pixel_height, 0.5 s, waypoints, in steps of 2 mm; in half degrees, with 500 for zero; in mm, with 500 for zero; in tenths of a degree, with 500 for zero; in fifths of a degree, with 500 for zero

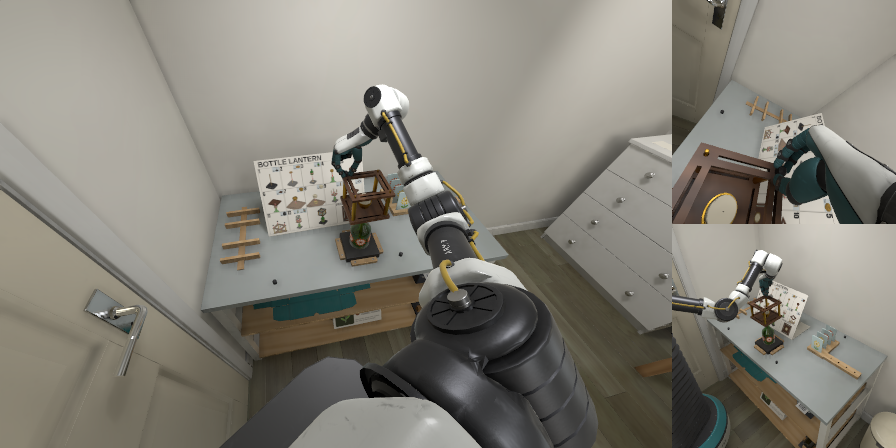R 37 430 619, 0 100 1, -100 0 6, 6, tips 14 36 124, 24 56 125, 6 57 125, -10 43 56, -22 42 51. Base. Head -41 46. Camera 1476, 1 73 68, 100 -1 0

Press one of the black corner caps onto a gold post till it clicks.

R345172522500500500505t500497500i501503500m500503500r500499500l500500500 B500500500
